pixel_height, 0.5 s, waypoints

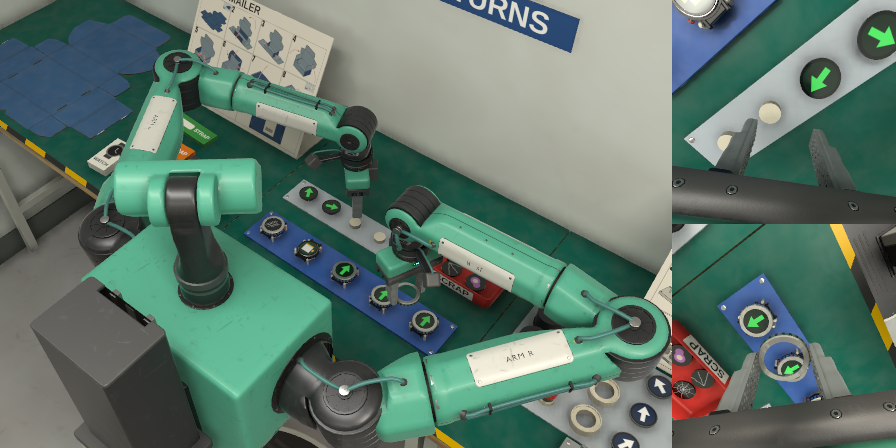R 110 1092 813, 0 100 0, -88 0 -47, 49. L 23 1166 1110, 0 100 0, -5 0 100, 53. Base. Camera 1226, -1 74 67, 100 2 0

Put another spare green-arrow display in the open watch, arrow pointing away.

R405290134500500500490 L331193059500525501500 B500500500
